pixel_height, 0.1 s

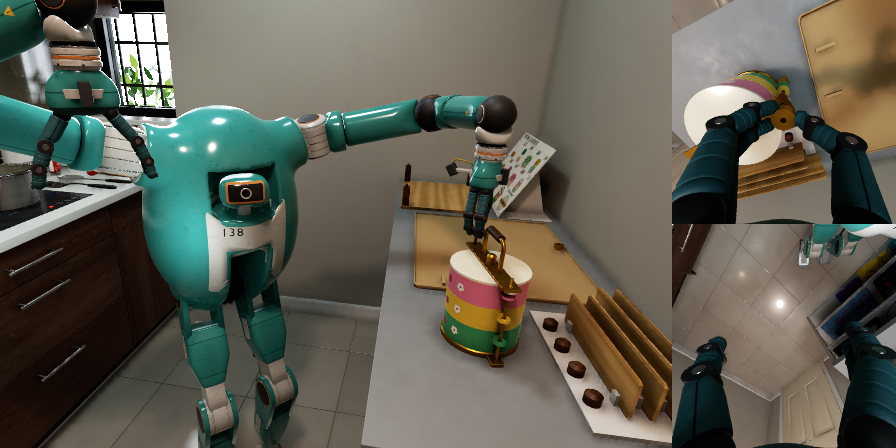R -356 162 609, 0 100 0, 82 0 57, 126, tips 0 -75 146, 12 74 147, -12 74 147. L 311 315 816, 0 100 0, 56 0 83, 17, tips 0 19 145, 12 -14 146, -12 -17 146. Base. Camera 519, 1 36 93, 100 -3 0

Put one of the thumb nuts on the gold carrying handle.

R097172356 L476228201500500500485t500485494i500511496m500513495
